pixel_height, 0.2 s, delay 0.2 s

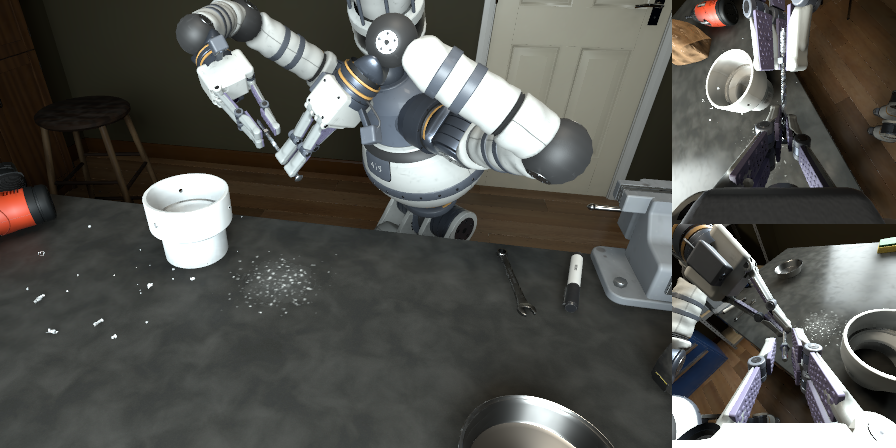R -119 288 737, 56 50 -66, -83 29 -48, 20. L -67 319 683, -61 79 8, 56 36 74, 5. Camera 460, 0 54 84, 100 0 0

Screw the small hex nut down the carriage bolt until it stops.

R262127171436443577500 L292159141500500500495
